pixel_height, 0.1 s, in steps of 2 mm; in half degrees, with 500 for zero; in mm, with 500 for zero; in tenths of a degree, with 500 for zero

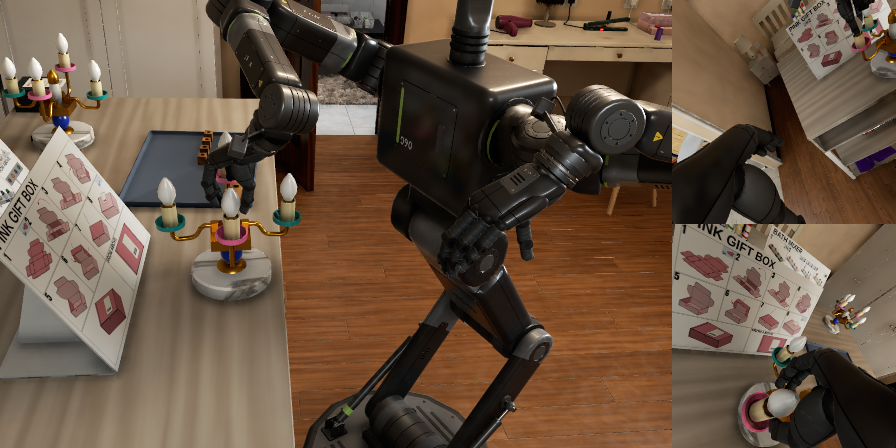R -151 552 950, -1 100 4, -87 -3 50, 35, tips 11 22 124, 24 71 125, 6 73 125, -10 43 57, -22 42 52. L 224 469 698, -1 100 0, 97 1 22, 96, tips 15 12 123, 21 -106 124, 4 -106 125, -13 -107 122, -28 -104 102. Base. Camera 1652, 3 52 85, 100 -5 0

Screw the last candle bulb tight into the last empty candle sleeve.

R230202550500500500528t503484500i499516500m500515500r500498505l501497505 L486255591500500500500 B500500500
